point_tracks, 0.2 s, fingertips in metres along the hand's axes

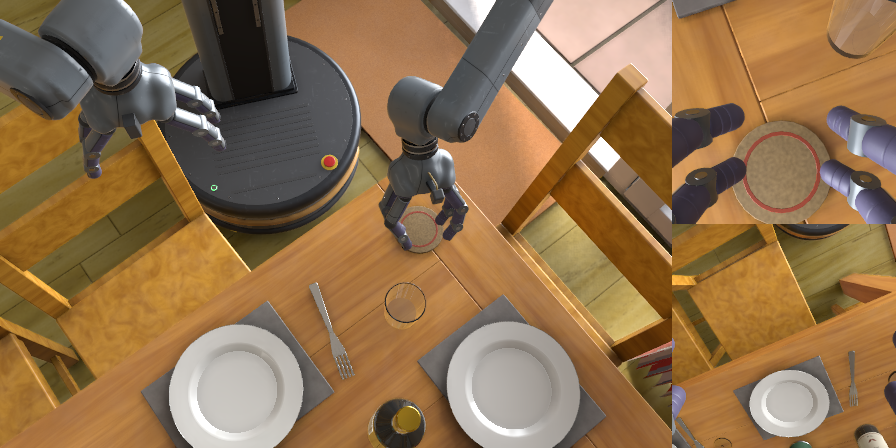R -254 -114 984, -1 33 94, 97 -22 8, 151, tips 22 -87 176, 22 87 176, -22 87 176, -22 -87 176. L 161 10 1296, 12 75 65, -97 23 -9, 58, tips 22 39 176, 22 -38 176, -22 -38 177, -22 38 177. Camera 1282, 1 -33 -94
0: (129.6, 98.1, 0.871)
1: (91.1, 154.0, 0.977)
2: (213.4, 127.9, 0.991)
3 thumb: (0.022, -0.087, 0.176)
4 index: (0.022, 0.087, 0.176)
5 middle: (-0.022, 0.087, 0.176)
6 ring: (-0.022, -0.087, 0.176)
10: (420.5, 176.5, 1.218)
11: (402.5, 233.2, 1.293)
12: (443.3, 223.5, 1.299)
13 thumb: (0.022, 0.039, 0.176)
14 index: (0.022, -0.038, 0.176)
15 middle: (-0.022, -0.038, 0.177)
16 ring: (-0.022, 0.038, 0.177)

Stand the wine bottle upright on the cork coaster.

0: (129.6, 98.1, 0.871)
1: (91.1, 154.1, 0.977)
2: (213.4, 127.9, 0.992)
10: (416.8, 178.1, 1.197)
11: (388.9, 240.9, 1.266)
12: (454.1, 223.6, 1.277)
13 thumb: (0.022, 0.064, 0.176)
14 index: (0.022, -0.065, 0.176)
15 middle: (-0.022, -0.064, 0.177)
16 ring: (-0.022, 0.064, 0.177)
